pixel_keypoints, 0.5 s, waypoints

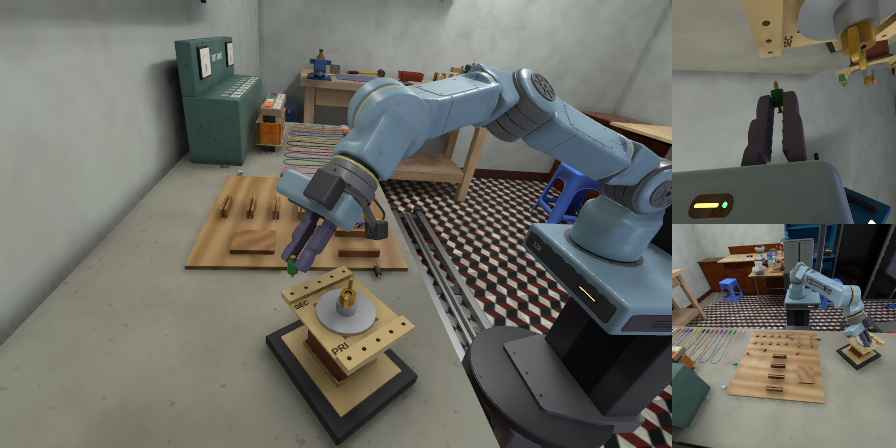R -39 39 367, -52 84 -12, 75 39 -53, 10. Base. Camera 377, 9 -86 -51

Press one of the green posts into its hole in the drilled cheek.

R517438521458560514470572529 B500500500
